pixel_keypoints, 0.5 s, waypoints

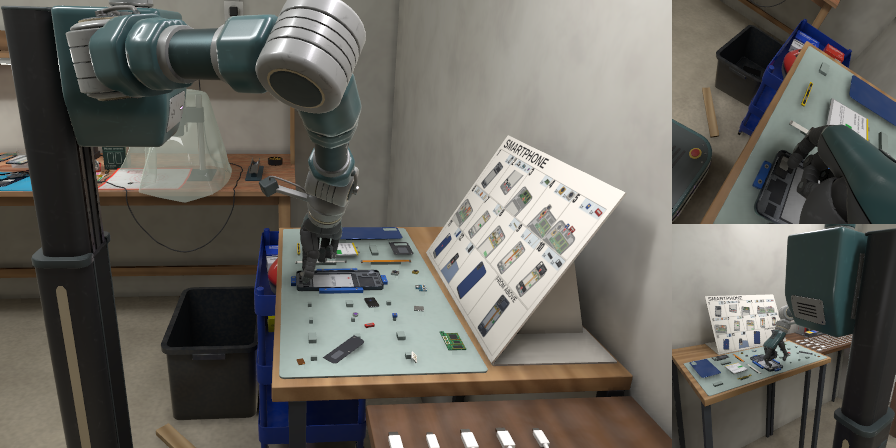R -57 96 1014, -15 97 19, -6 -20 98, 38, tips 15 11 114, 15 84 115, 6 43 74, -10 40 66, -21 39 59. Base. Camera 1306, 2 -94 -33

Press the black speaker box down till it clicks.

R478496507468595503468581508t500500500i500500500m500500500r500500500l500500500 B500500500
